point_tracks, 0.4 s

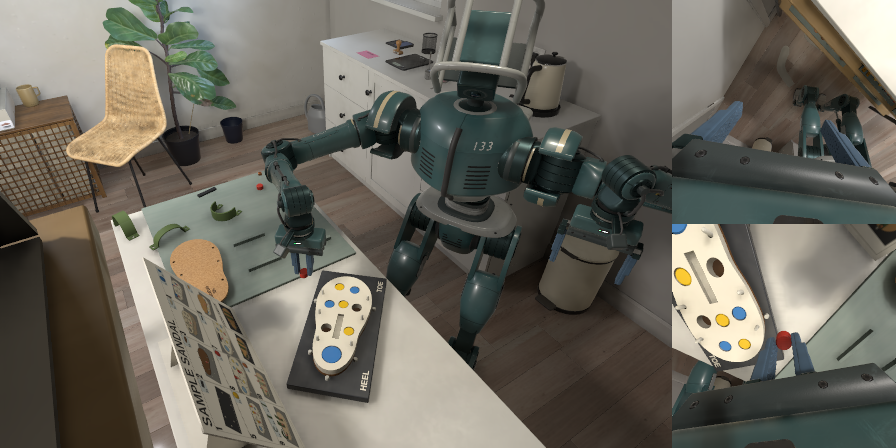R -80 111 1067, 2 77 63, -98 -10 16, 21. L 501 83 867, 2 78 63, -83 -33 44, 110. Base. Camera 876, -2 -77 -63
0: (299.0, 231.0, 0.991)
1: (310.8, 269.1, 1.064)
2: (294.6, 267.1, 1.070)
10: (607.8, 217.5, 0.792)
11: (551.0, 252.7, 0.896)
12: (621.7, 277.2, 0.839)
base: (0.000, 0.000, 0.000)

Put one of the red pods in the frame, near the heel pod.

0: (315.3, 260.9, 0.930)
1: (325.9, 299.3, 1.002)
2: (309.9, 297.2, 1.008)
10: (607.8, 217.8, 0.792)
11: (551.1, 252.9, 0.896)
12: (621.7, 277.4, 0.839)
